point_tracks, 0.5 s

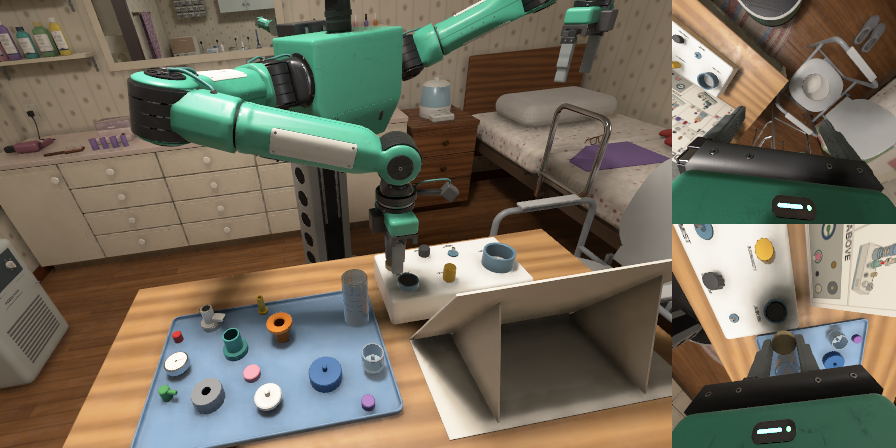R 112 69 675, 7 84 53, 15 52 -84, 34. L 518 -333 764, 8 84 53, 78 -38 49, 110. Base. Camera 579, -8 -84 -53
0: (394.6, 204.7, 0.611)
1: (389.2, 250.9, 0.698)
2: (397.2, 267.9, 0.653)
10: (590.4, 5.5, 0.700)
11: (585.9, 65.3, 0.796)
12: (559.2, 75.4, 0.732)
base: (0.000, 0.000, 0.000)

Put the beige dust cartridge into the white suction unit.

0: (410.3, 212.4, 0.637)
1: (403.9, 256.5, 0.722)
2: (412.0, 272.2, 0.679)
10: (590.0, 5.4, 0.700)
11: (585.7, 65.3, 0.796)
12: (559.0, 75.3, 0.732)
